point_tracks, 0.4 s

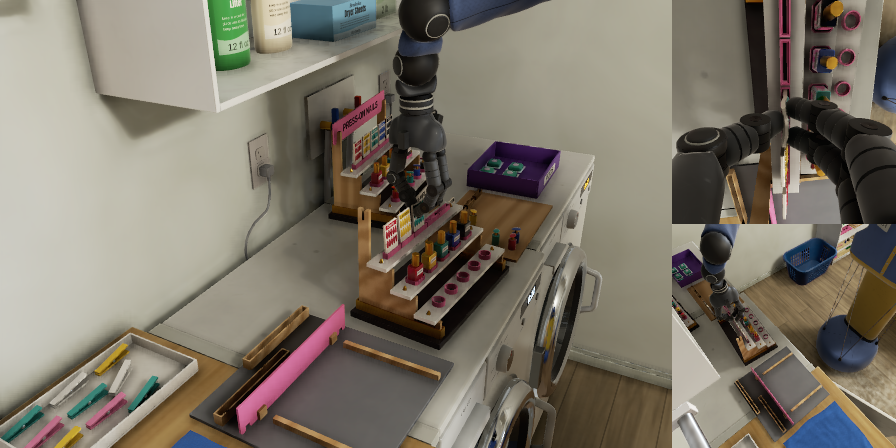R 155 -40 1219, 6 90 43, 76 23 -60, 0, tips 0 -11 177, 15 11 178, -15 13 178. Camera 720, -4 -89 -46
0: (415.8, 141.6, 1.167)
1: (412.0, 200.8, 1.225)
2: (420.9, 203.1, 1.213)
3: (0.000, -0.011, 0.177)
4: (0.015, 0.011, 0.178)
5: (-0.015, 0.013, 0.178)

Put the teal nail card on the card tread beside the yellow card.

0: (416.0, 142.1, 1.167)
1: (409.7, 200.7, 1.228)
2: (423.6, 204.2, 1.209)
3: (0.000, -0.018, 0.177)
4: (0.015, 0.018, 0.178)
5: (-0.015, 0.020, 0.178)
